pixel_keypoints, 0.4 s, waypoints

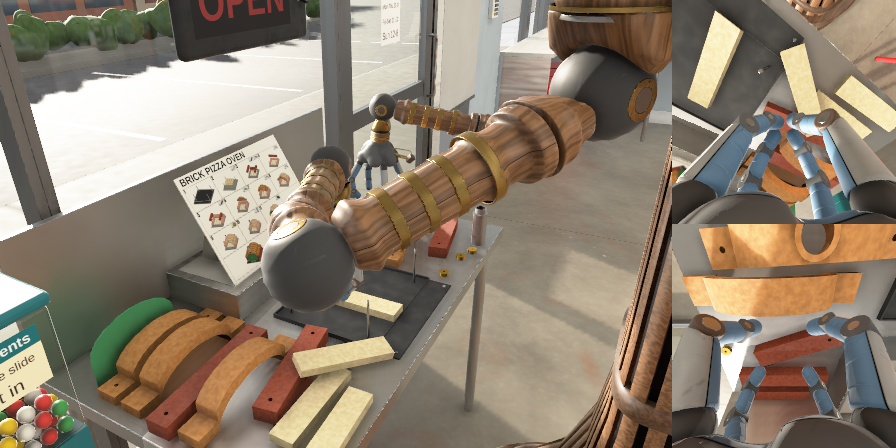R 126 -103 1714, -5 88 48, -97 8 -25, 92, tips 0 -56 179, 56 0 179, 0 56 179, -56 0 179. L 0 142 1128, 4 89 46, 77 27 -58, 18, tips 0 19 179, 14 0 180, 0 -19 179, -19 0 179. Base. Camera 787, -4 -90 -43

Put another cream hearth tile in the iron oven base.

R541400501554450501520453499t500500500i500500500m500500500r500500500 L497524500503600505495596495t500492500i492500499m500509500r510500500 B500500500
